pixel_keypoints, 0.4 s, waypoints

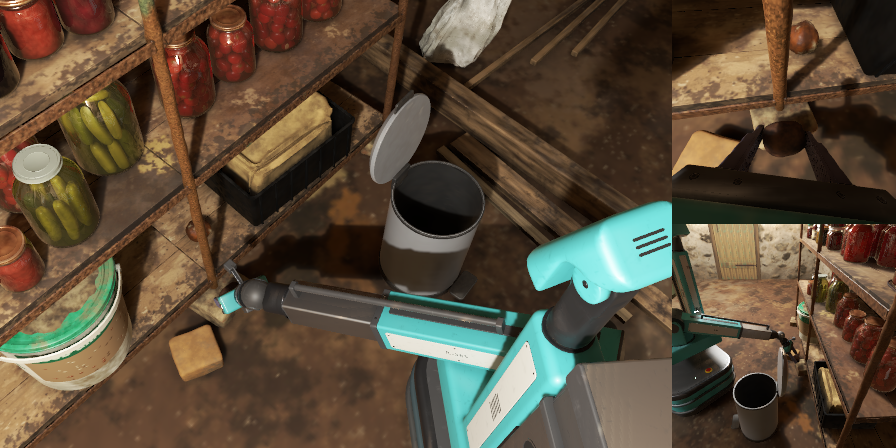R -283 192 1820, -36 10 93, 83 -41 37, 73. Camera 1760, 4 -55 -84

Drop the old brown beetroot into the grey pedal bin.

R455559466423583458448561466
